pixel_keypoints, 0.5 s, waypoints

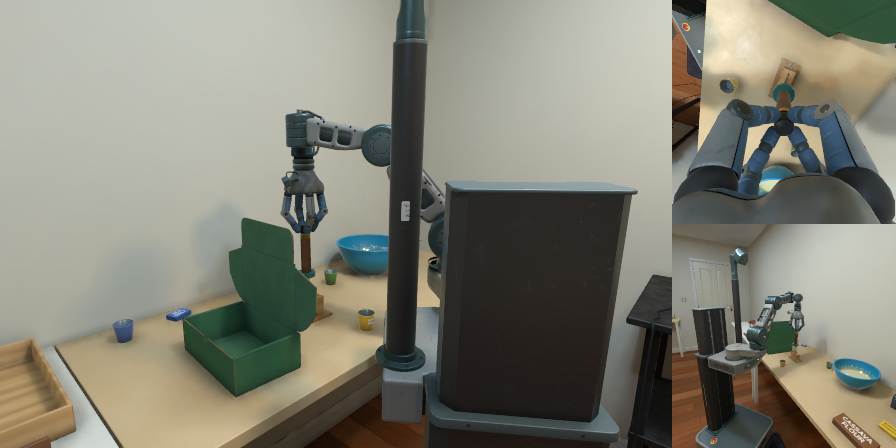R -87 8 1116, 1 98 20, -38 -18 91, 21, tips 0 -20 157, 20 0 157, 0 20 156, -20 0 156. Base. Camera 504, 0 -98 -20

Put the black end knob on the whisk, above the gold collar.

R468440500465505508472503492t500508496i487500494m500485493r511500495 B500500500
